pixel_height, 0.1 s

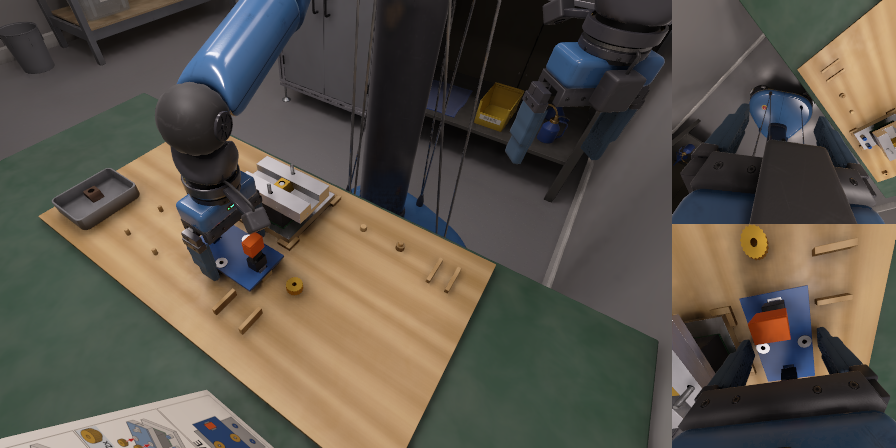R -147 445 346, 0 100 0, -56 0 -83, 88. L 284 279 384, 0 100 0, -100 0 -10, 94. Base. Camera 481, 1 74 67, 100 -2 0

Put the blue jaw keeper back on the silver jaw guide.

R233247036500500500460 L554147202 B500500500
